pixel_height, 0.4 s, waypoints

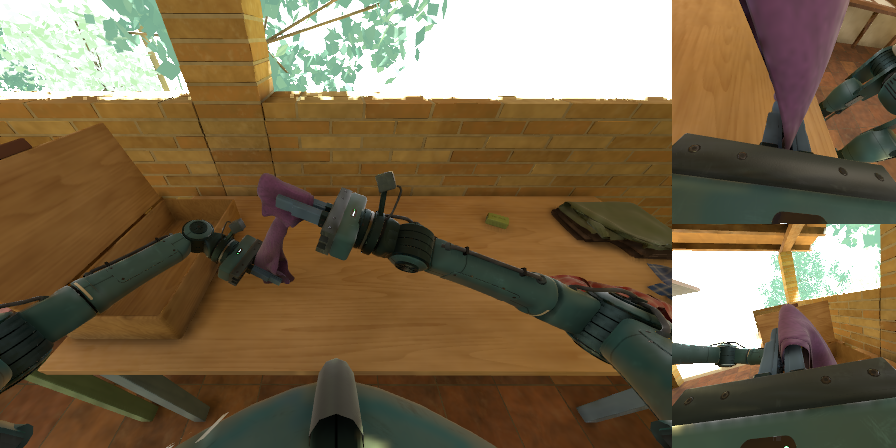R -79 198 294, -93 -25 25, 26 -1 97, 4. L -140 448 333, 87 44 -23, -26 0 -97, 6. Base. Head 0 40. Camera 592, 0 64 77, 100 0 0

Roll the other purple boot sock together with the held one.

R284199395502501499496 L278277143500500500501 B500500500
